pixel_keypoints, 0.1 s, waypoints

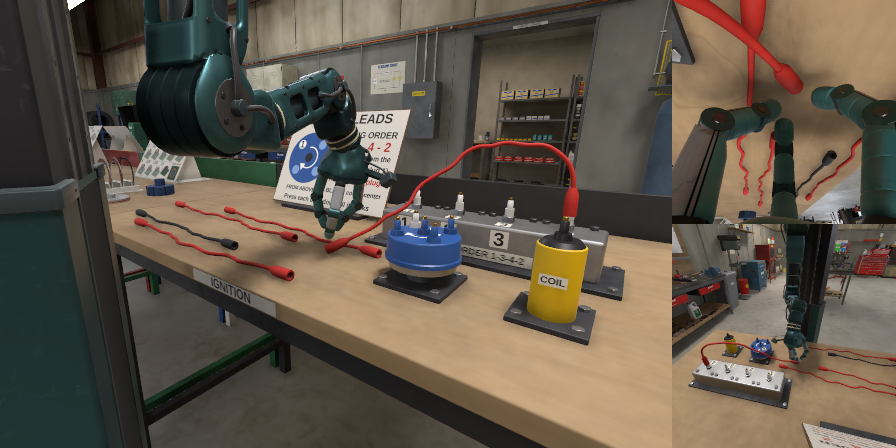R -9 -1 698, -21 90 38, -88 0 -48, 24, tips 0 -12 152, 31 18 152, -11 6 152. Base. Camera 234, 0 -97 -25

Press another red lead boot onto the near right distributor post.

R514420510506507508489506511t500500500i500500500m500500500
